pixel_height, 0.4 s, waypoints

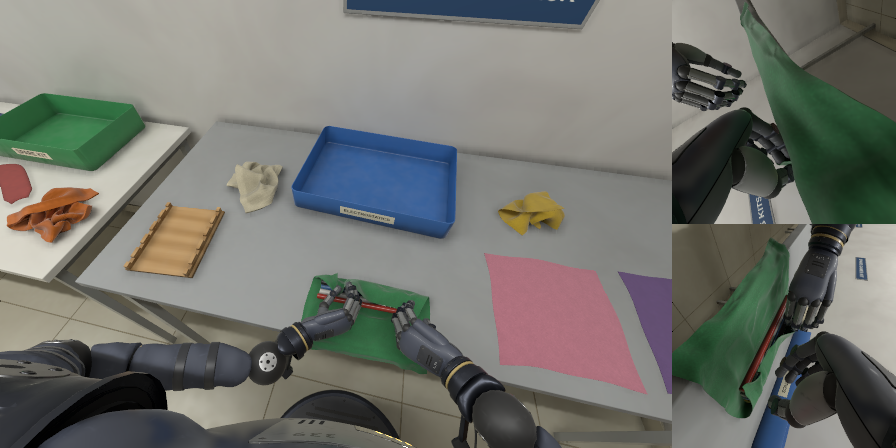R 170 574 189, 25 57 78, -95 0 30, 24, tips 15 28 124, 21 66 126, 4 66 125, -13 67 122, -28 68 109. L 15 603 268, 22 17 96, -98 0 22, 8, tips 15 -37 123, 21 -59 125, 4 -60 125, -13 -60 122, -28 -61 109. Base. Head 10 52. Camera 641, 0 79 61, 100 0 0

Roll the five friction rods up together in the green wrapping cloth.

R416320066500500500499t500500500i500500500m500500500r500500500l500500500 L341291038500499501515t500510501i500493500m500494500r500493500l500494500 B500500500 E500500
